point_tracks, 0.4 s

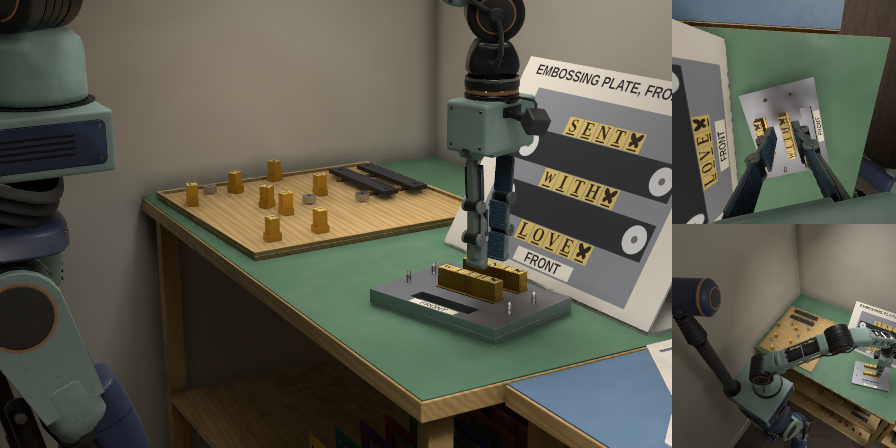R 184 27 1354, 1 96 28, -70 21 -68, 29. Base. Camera 498, -2 -96 -28
0: (489.4, 148.0, 1.320)
1: (499.2, 240.6, 1.371)
2: (474.3, 249.7, 1.337)
base: (0.000, 0.000, 0.000)

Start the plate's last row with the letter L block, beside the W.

0: (426.9, 127.7, 1.395)
1: (436.2, 215.4, 1.450)
2: (414.9, 225.0, 1.409)
